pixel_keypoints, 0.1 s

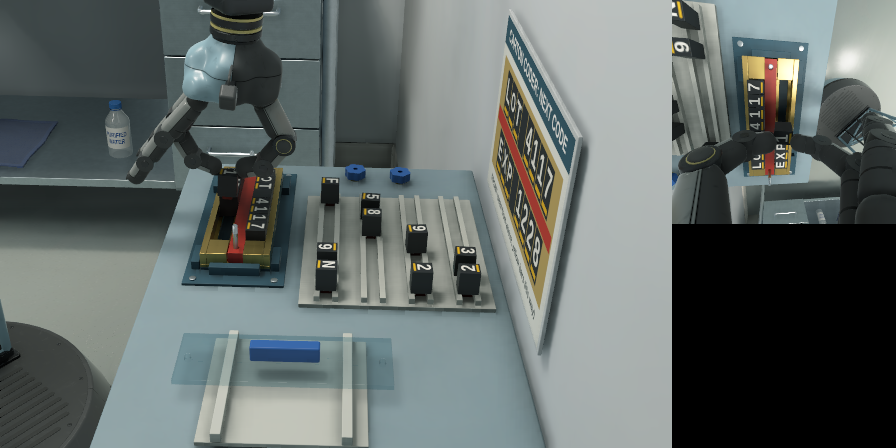R -135 -65 1042, -12 85 51, -99 -11 -5, 16, tips 0 -22 158, 30 107 171, 0 18 160, -30 108 170. Base. Camera 572, 2 -85 -52

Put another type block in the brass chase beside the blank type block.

R397292502400427502383424502t500505497i500497501m500492496r500501499 B500500500
